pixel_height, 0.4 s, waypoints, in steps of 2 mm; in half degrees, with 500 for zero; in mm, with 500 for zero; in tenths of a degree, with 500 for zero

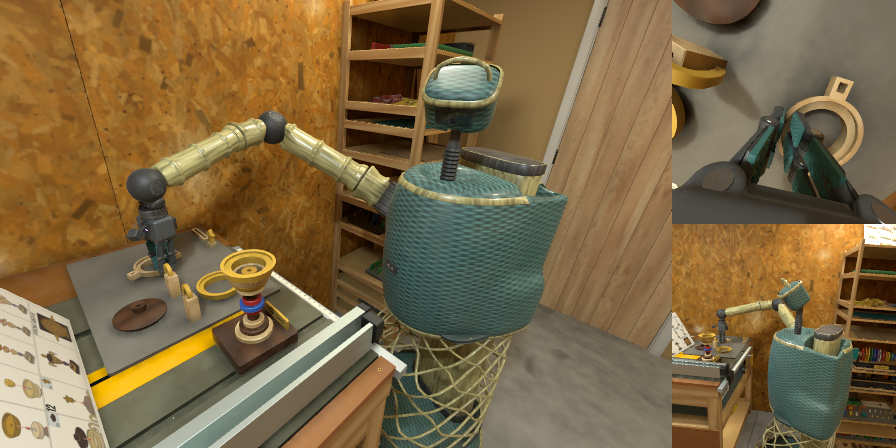R -469 477 738, 0 100 0, -88 0 48, 11. Base. Camera 1401, 2 41 91, 100 -4 0

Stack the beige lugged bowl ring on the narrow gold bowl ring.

R165243498500487501489 B500500500
